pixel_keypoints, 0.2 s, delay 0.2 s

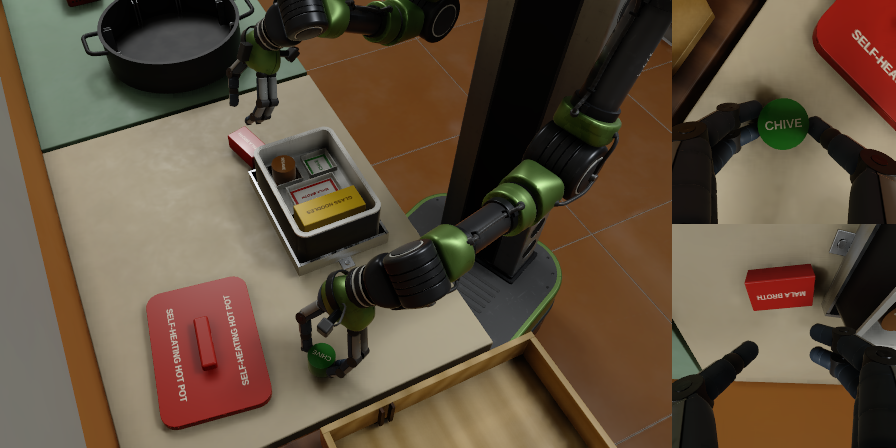R -173 -220 1221, -32 78 54, 66 60 -46, 46, tips 0 -32 145, 12 31 147, -12 31 147. L -21 203 1003, -33 78 53, -80 -53 29, 39, tips 0 28 145, 12 -28 146, -12 -28 147. Base. Camera 947, 0 -62 -79

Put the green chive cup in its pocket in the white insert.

R425239500397312501420340499t500500500i500501500m500500500 L512602489475674487497699492t500488497i500509498m500510498 B500500500
